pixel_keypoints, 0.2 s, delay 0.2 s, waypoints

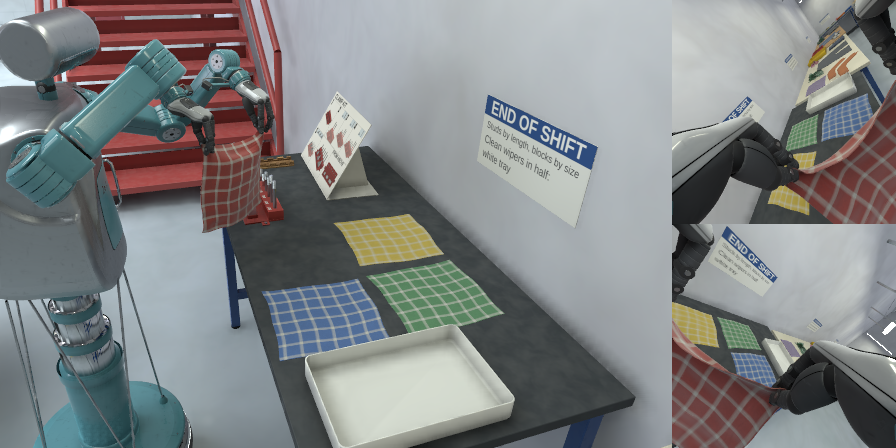R -327 -193 1354, 19 92 34, 79 7 -61, 0, tips 16 39 125, 21 50 126, 4 48 126. L -208 -270 1498, 19 92 35, -79 -7 61, 0, tips 16 -39 125, 24 -48 125, 4 -47 126. Base. Camera 834, 2 -87 -49

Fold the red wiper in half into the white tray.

R360317499370387500375387500t500519493i499488495m500495497 L416293500424357500429356500t501481493i496511496m501505497 B502499498
